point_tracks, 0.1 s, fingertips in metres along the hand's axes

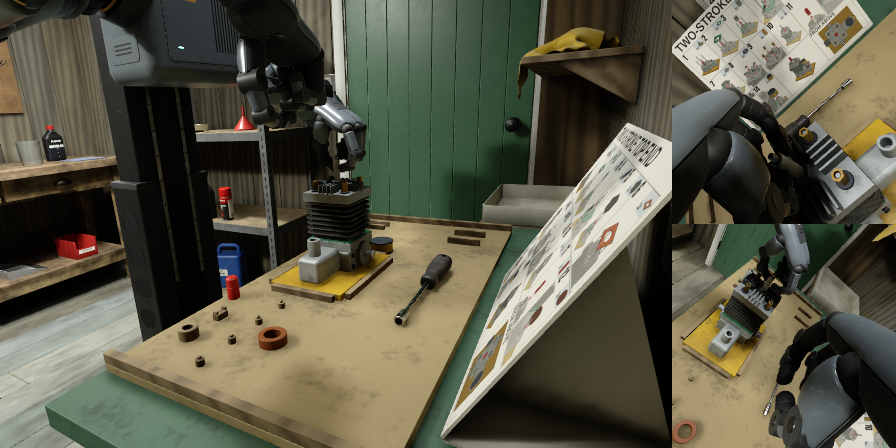R -60 -107 460, 5 96 26, 49 -25 83, 0, tips 17 35 107, 25 57 109, 6 44 75, -13 40 67. L 6 -95 742, 4 96 26, -79 -14 60, 2, tips 16 -34 108, 25 -61 108, 6 -43 73, -13 -40 65. Base. Camera 301, -5 -96 -26
0: (271.2, 10.4, 0.428)
1: (275.7, 128.5, 0.451)
2: (286.4, 127.4, 0.468)
3 thumb: (0.017, 0.035, 0.107)
4 index: (0.025, 0.057, 0.109)
5 middle: (0.006, 0.044, 0.075)
6 ring: (-0.013, 0.040, 0.067)
10: (336.2, 101.7, 0.710)
11: (333.9, 170.4, 0.748)
12: (343.3, 171.1, 0.735)
13 thumb: (0.016, -0.034, 0.108)
14 index: (0.025, -0.061, 0.108)
15 middle: (0.006, -0.043, 0.073)
16 ring: (-0.013, -0.040, 0.065)
base: (0.000, 0.000, 0.000)

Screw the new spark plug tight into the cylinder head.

0: (271.4, 10.8, 0.427)
1: (276.0, 129.0, 0.451)
2: (286.7, 127.8, 0.467)
3 thumb: (0.017, 0.036, 0.107)
4 index: (0.025, 0.058, 0.109)
6 ring: (-0.013, 0.039, 0.066)
10: (334.5, 101.9, 0.710)
11: (331.9, 171.0, 0.743)
12: (342.9, 170.7, 0.740)
13 thumb: (0.018, -0.040, 0.105)
14 index: (0.025, -0.055, 0.106)
15 middle: (0.006, -0.043, 0.071)
16 ring: (-0.013, -0.041, 0.063)
